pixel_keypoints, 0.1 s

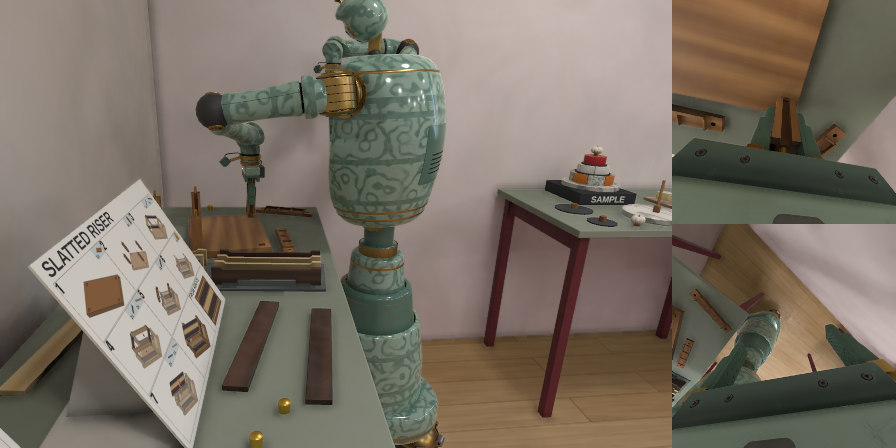R -14 -470 1822, -3 95 31, 46 -26 85, 110. L -283 -80 1536, -4 95 31, -28 -31 91, 27. Base. Camera 485, 4 -95 -31

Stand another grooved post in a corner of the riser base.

R496274500 L414410500414459504415466496 B500500500
